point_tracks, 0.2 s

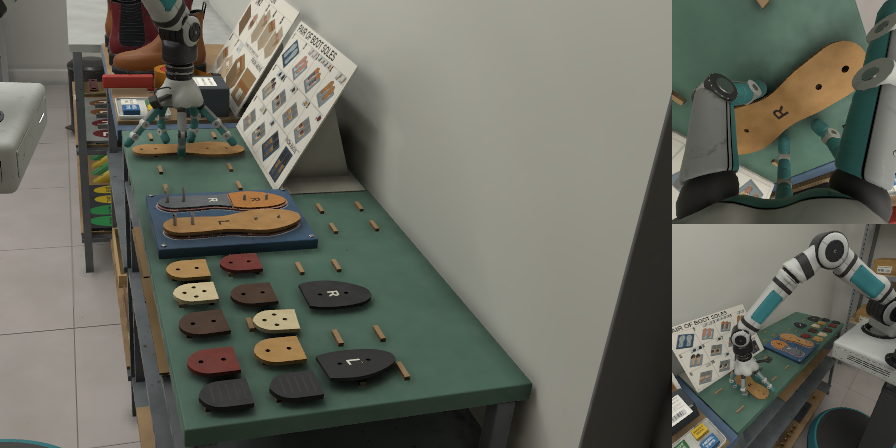R -347 -181 1783, -8 90 42, -25 -43 87, 75, tips 0 -45 147, 112 -37 129, 27 36 147, -27 37 147, -113 -37 129. Base. Camera 641, 8 -90 -42
0: (178.7, 89.3, 1.733)
1: (180.5, 149.2, 1.742)
2: (177.1, 134.7, 1.824)
3: (0.000, -0.045, 0.147)
4: (0.112, -0.037, 0.129)
5: (0.027, 0.036, 0.147)
6: (-0.027, 0.037, 0.147)
7: (-0.113, -0.037, 0.129)
base: (0.000, 0.000, 0.000)

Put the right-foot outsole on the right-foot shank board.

0: (178.8, 92.4, 1.735)
1: (180.8, 152.2, 1.745)
2: (177.3, 137.5, 1.827)
4: (0.112, -0.037, 0.130)
5: (0.027, 0.037, 0.147)
6: (-0.026, 0.037, 0.147)
7: (-0.112, -0.036, 0.130)
